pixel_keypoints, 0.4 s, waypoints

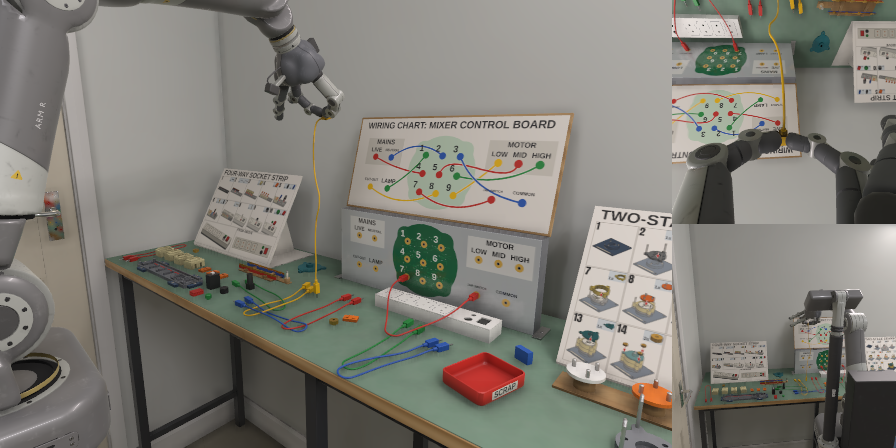R -28 -251 1009, 39 63 67, -73 -23 64, 4, tips 0 -15 159, 30 122 158, 0 12 160, -30 126 155. Base. Camera 416, -1 -98 -22

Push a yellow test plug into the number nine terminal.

R465265496491333499485333494t500515491i500500500m500479485r500500500 B500500500
